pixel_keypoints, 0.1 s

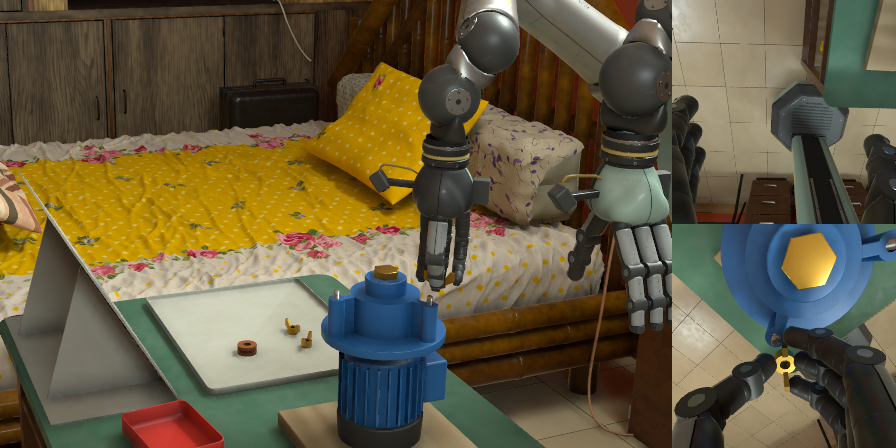R 132 64 1444, -3 95 31, 23 -30 93, 13, tips 0 -15 144, 23 9 145, 0 15 147, -23 9 145. L 305 73 1229, -2 95 31, -37 -30 88, 126, tips 0 76 145, 23 -74 147, 0 -74 147, -23 -74 147. Base. Camera 781, 2 -95 -31

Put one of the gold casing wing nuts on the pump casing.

R606440501599577505602569497t500508497i500497499m500489496r500498499 L786441500 B500500500
